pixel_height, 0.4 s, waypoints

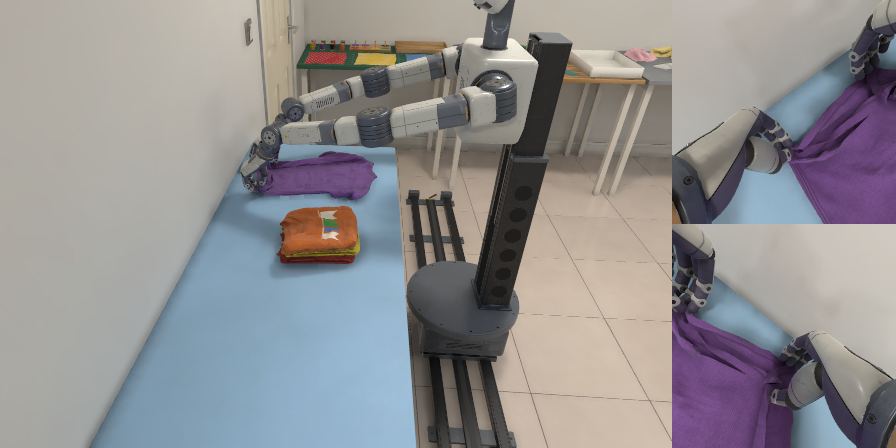R -255 792 1607, 0 99 -14, -99 -2 -11, 45, tips 15 16 125, 21 77 125, 4 77 125, -12 77 121, -28 80 109. L -254 786 1426, 15 99 8, 98 -14 -12, 0, tips 15 -43 122, 22 -56 125, 4 -55 124, -12 -51 122, -28 -53 110. Base. Camera 816, 0 55 84, 100 -1 0

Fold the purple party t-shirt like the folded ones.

R267155053499498509499t501502500i500500500m500501500r500500500l500499500 L258186030t501492497i499508497m500502499l500500500
